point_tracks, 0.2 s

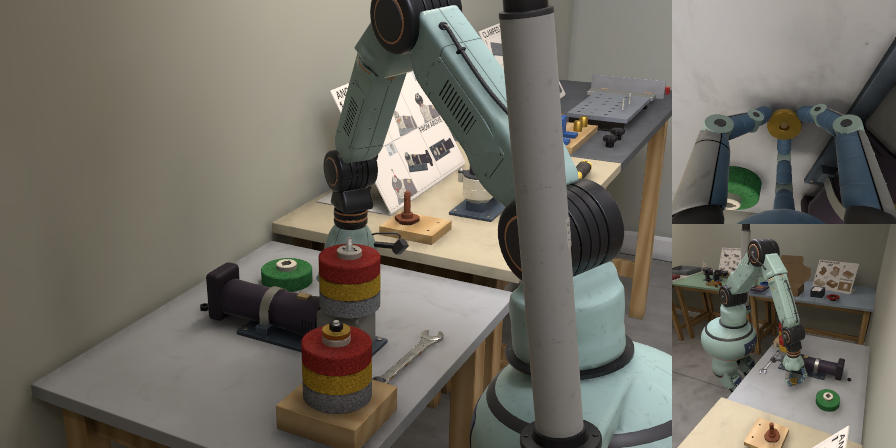R 27 138 1647, 1 93 37, -71 27 -66, 34, tips 0 -24 147, 22 13 146, -22 13 146. Base. Camera 747, -2 -93 -36
0: (349.8, 238.2, 1.603)
1: (360.4, 294.5, 1.665)
2: (339.6, 304.1, 1.630)
3: (0.000, -0.024, 0.147)
4: (0.022, 0.013, 0.146)
5: (-0.022, 0.013, 0.146)
base: (0.000, 0.000, 0.000)

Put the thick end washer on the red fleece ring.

0: (349.8, 237.6, 1.603)
1: (357.6, 295.3, 1.660)
2: (342.4, 302.2, 1.634)
3: (0.000, -0.016, 0.144)
4: (0.012, 0.007, 0.143)
5: (-0.013, 0.007, 0.143)
